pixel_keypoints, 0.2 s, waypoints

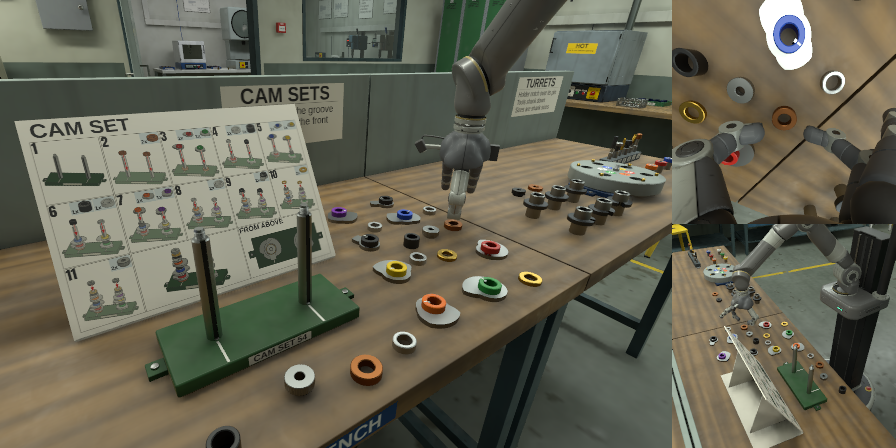R 265 -31 829, -2 90 44, 33 -41 85, 48, tips 0 -36 158, 30 124 157, 0 35 160, -30 124 157. Camera 362, 3 -90 -43

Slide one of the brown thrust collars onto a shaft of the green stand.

R626401502616489499617470506t500500500i500501501m500500500r500501501
